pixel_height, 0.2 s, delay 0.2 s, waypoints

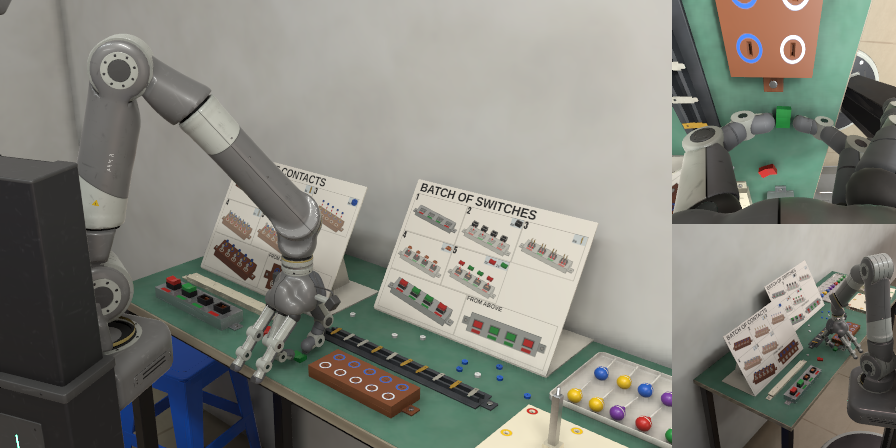R -81 746 1293, -2 100 -2, -71 -3 -70, 22, tips 0 -24 158, 30 124 157, 0 22 160, -30 124 157. Base. Camera 760, 0 35 94, 100 1 0

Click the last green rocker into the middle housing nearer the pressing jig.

R297355009500500500501t500499500i500499501m500500500r500500500
